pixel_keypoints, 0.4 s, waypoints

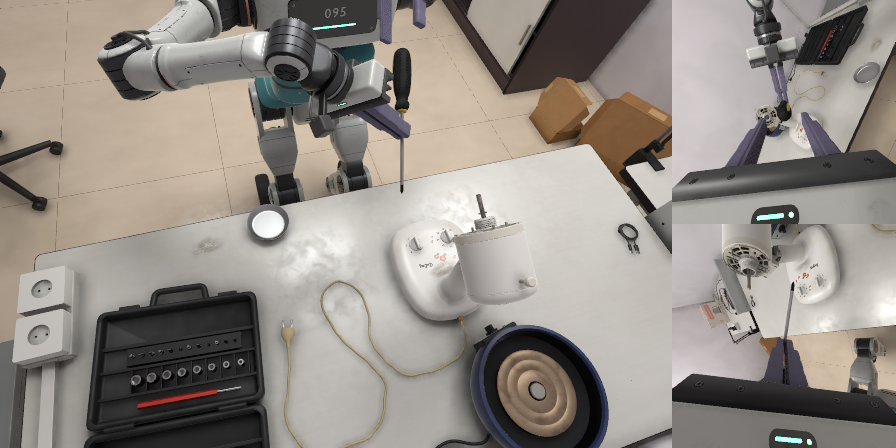R 115 -167 689, 68 23 70, -72 2 69, 5. L 119 -354 699, 0 100 -3, -67 2 74, 64. Camera 845, 7 -48 -88

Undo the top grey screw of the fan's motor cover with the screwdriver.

R521313500568357503558360497 L564194495547302496584282495
